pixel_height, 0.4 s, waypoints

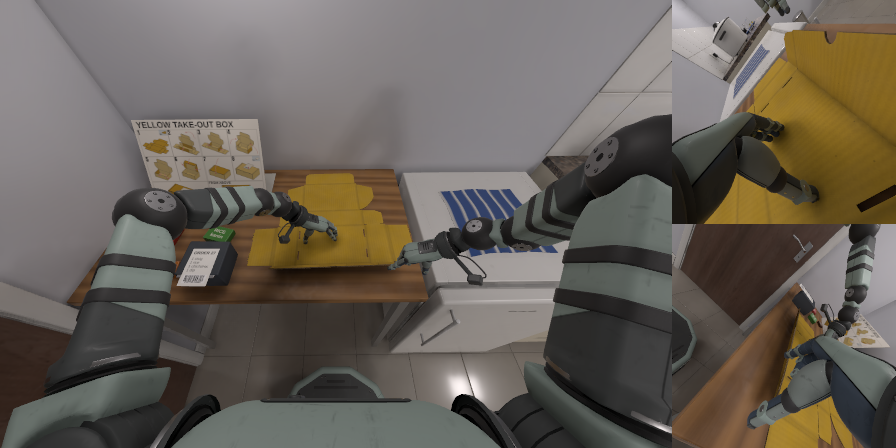R 192 550 280, -11 99 1, -99 -11 10, 59, tips 13 -10 103, 13 85 105, 5 37 62, -9 34 55. L -53 620 425, 3 100 -1, -99 3 -16, 81, tips 12 9 103, 18 -89 104, 4 -89 105, -11 -90 102. Base. Head 0 52. Camera 633, 0 78 62, 100 0 0

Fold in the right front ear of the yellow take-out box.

R406269069500497500501t500500500i500504499m500500500r500500500 L319241000498499503500t502497500m497500501r500500500 B500500500 E500499
